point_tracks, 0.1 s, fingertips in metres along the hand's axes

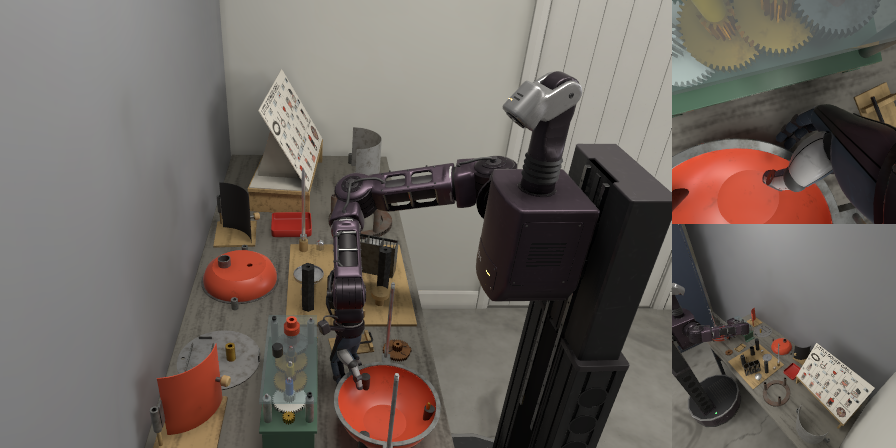R 35 340 1222, 36 91 -21, -45 36 82, 37, tips 13 14 105, 20 64 105, 5 63 105, -9 34 55, -18 33 50. Base. Camera 983, 3 -85 -52
0: (331.3, 330.8, 1.247)
1: (358.1, 383.2, 1.199)
2: (345.4, 386.8, 1.245)
3 thumb: (0.013, 0.014, 0.105)
4 index: (0.020, 0.064, 0.105)
5 middle: (0.005, 0.063, 0.105)
6 ring: (-0.009, 0.034, 0.055)
7 little: (-0.018, 0.033, 0.050)
base: (0.000, 0.000, 0.000)

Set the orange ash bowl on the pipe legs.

0: (331.8, 332.1, 1.247)
1: (358.5, 384.5, 1.199)
2: (345.8, 388.1, 1.246)
5 middle: (0.005, 0.064, 0.105)
